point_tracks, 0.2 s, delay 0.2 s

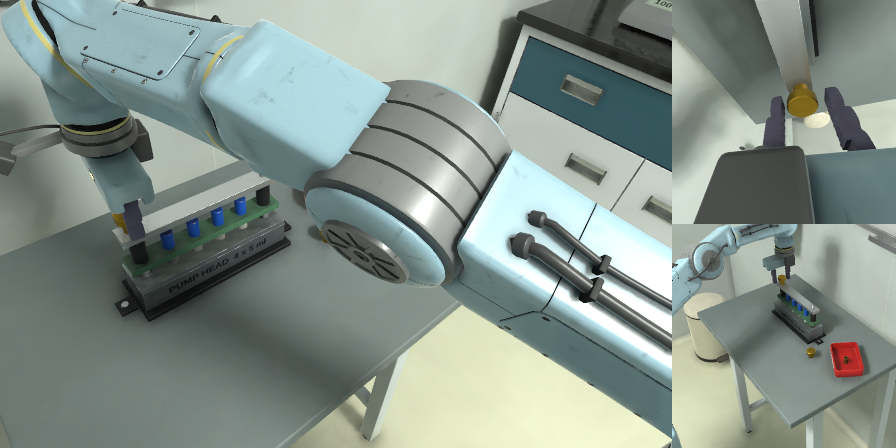R -247 -23 538, -10 71 70, 58 61 -53, 41. Camera 527, 8 -72 -69
0: (93.5, 112.0, 0.454)
1: (111.6, 187.8, 0.555)
2: (129.5, 219.1, 0.522)

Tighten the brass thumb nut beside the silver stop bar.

0: (80.3, 119.3, 0.445)
1: (83.0, 207.3, 0.529)
2: (136.3, 214.8, 0.529)
